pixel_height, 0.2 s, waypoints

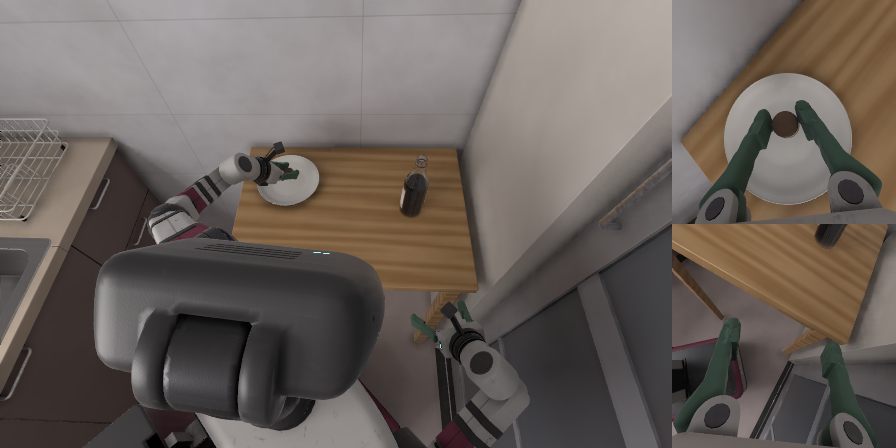R 199 823 236, -19 70 69, 97 1 26, 100. L -182 848 691, 48 71 52, 74 -1 -68, 29. Camera 919, -4 86 51, 100 5 0

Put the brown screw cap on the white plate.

R438314096 L286174042501494501471
